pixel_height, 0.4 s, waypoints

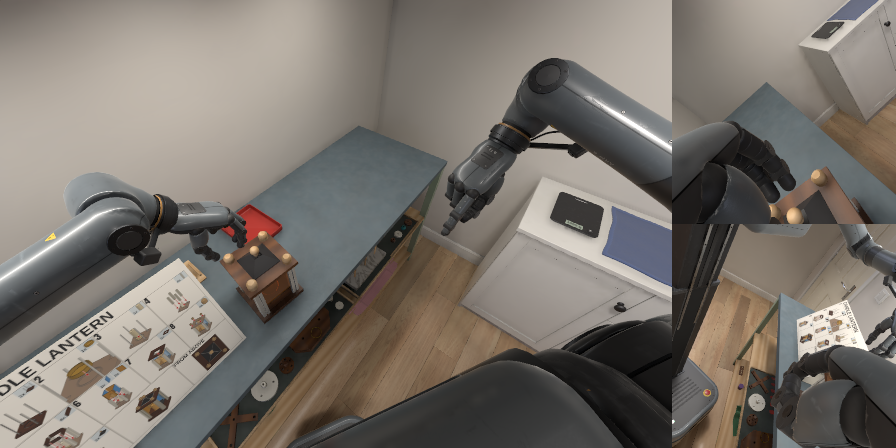R 255 392 364, 3 100 -2, -86 1 -51, 0, tips 35 77 94, 30 110 121, 6 40 65, -13 37 60. L -226 453 326, 3 100 2, -72 3 -70, 36, tips 17 -21 123, 26 -73 125, 6 -73 125, -13 -40 67. Base. Camera 800, 0 76 65, 100 0 0

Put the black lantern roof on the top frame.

R464213407500501500500t500500501i500500500m500499501r500500500 L224247351499500500501t500500500i500501500m500500500r500500500 B500500500
